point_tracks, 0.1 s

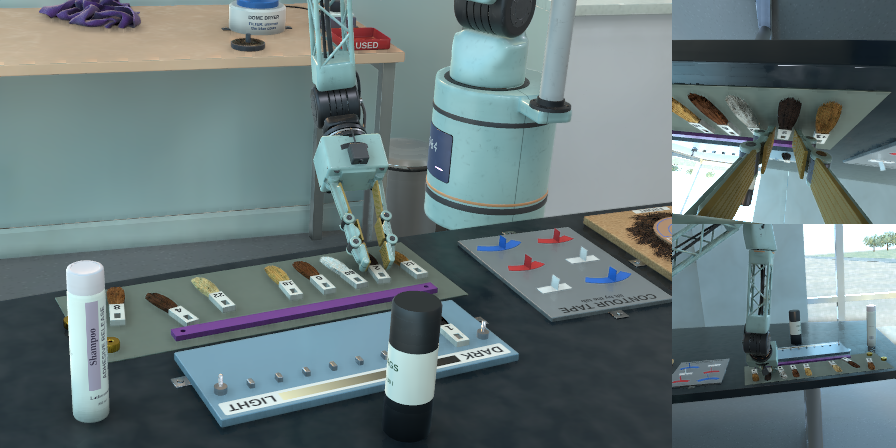R 70 55 1960, 21 85 -48, 95 -7 29, 34. Camera 839, 5 -92 -39
0: (359.0, 197.9, 2.017)
1: (359.7, 254.9, 1.952)
2: (387.7, 252.6, 1.968)

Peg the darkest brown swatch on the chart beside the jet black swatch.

0: (359.1, 198.8, 2.018)
1: (359.6, 255.9, 1.953)
2: (387.6, 253.6, 1.968)
